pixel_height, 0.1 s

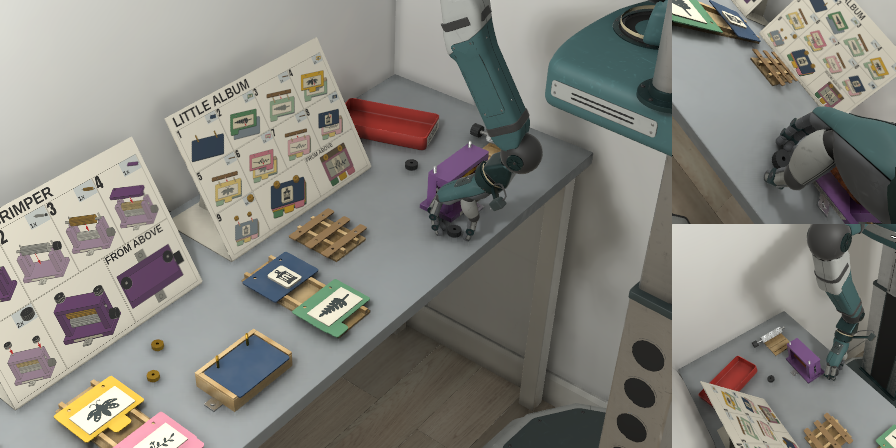R 215 1264 1638, 0 100 0, -89 0 46, 39, tips 15 20 125, 24 73 126, 6 73 126. Base. Camera 1280, -1 61 80, 100 1 0

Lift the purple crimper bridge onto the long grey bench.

R453225027500500500526t500486500i500514500m500514500 B500500500
